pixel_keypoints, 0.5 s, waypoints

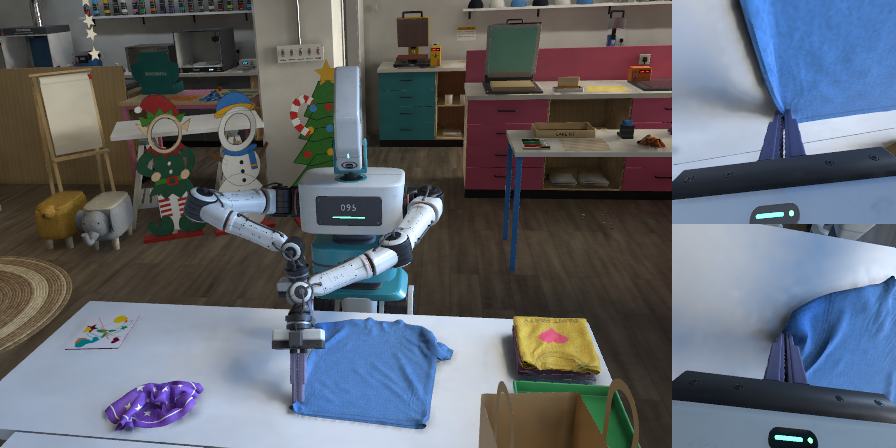R -79 316 1852, 17 95 26, 96 -10 -27, 2. L -94 431 1547, 1 97 -25, 99 -5 -15, 4. Base. Camera 1725, -4 -93 -35

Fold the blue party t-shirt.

R459589499464645499468644500 L463676497465749499453748500
